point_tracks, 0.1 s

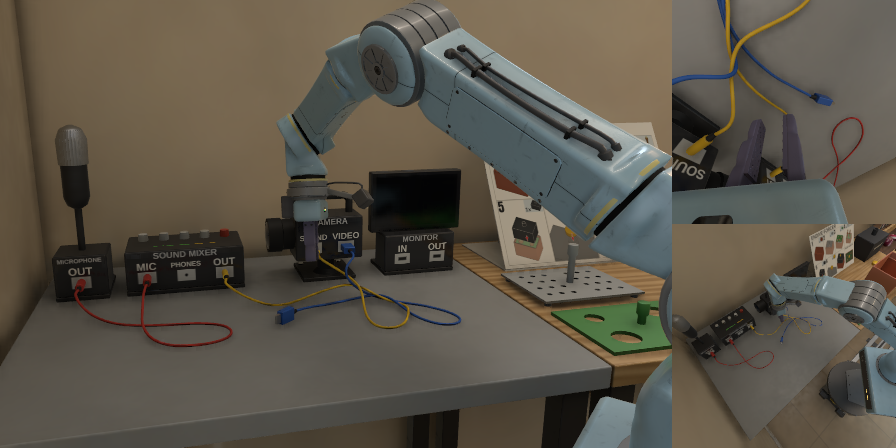R -40 48 994, 4 100 3, -11 3 -99, 22. Camera 372, 0 -97 -24
0: (306.9, 178.2, 0.991)
1: (311.9, 251.4, 1.015)
2: (308.2, 253.5, 0.973)

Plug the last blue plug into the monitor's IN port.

0: (295.5, 185.0, 0.986)
1: (298.4, 260.5, 0.992)
2: (302.5, 258.5, 0.951)
